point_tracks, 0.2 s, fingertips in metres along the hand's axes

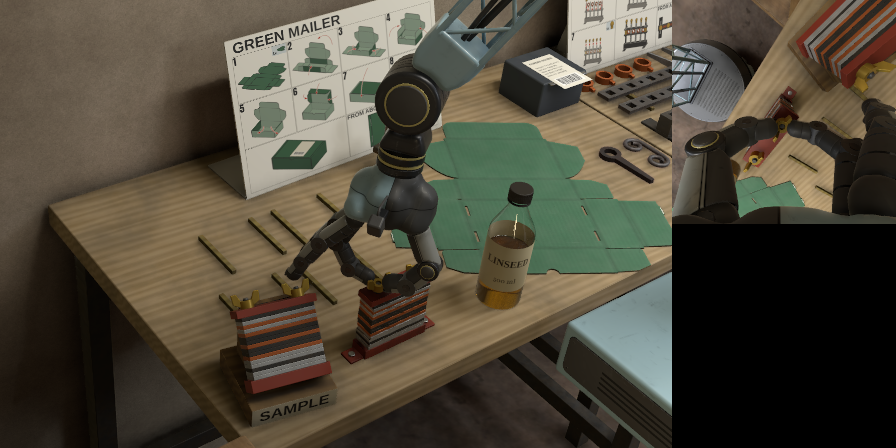R 54 80 1422, -14 86 49, -93 -29 23, 11, tips 0 -20 158, 30 107 170, 0 14 159, -30 109 169. Base. Camera 1030, 8 -80 -60
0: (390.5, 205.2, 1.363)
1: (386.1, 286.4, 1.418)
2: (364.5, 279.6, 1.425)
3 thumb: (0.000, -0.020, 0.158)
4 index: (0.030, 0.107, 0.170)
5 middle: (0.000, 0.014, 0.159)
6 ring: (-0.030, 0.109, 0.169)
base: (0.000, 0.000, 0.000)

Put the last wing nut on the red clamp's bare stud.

0: (390.8, 205.8, 1.362)
1: (384.9, 286.4, 1.419)
2: (366.1, 280.0, 1.425)
3 thumb: (0.000, -0.019, 0.158)
5 middle: (0.000, 0.012, 0.159)
6 ring: (-0.030, 0.108, 0.170)
